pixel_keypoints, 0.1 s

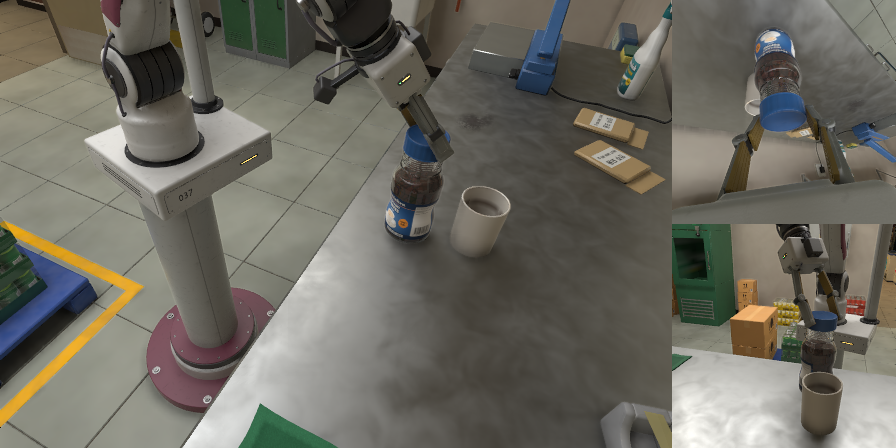R 142 -134 643, 52 47 72, -34 -66 67, 66. Camera 539, 4 -72 -69

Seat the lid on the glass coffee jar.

R560284500603383513582353488
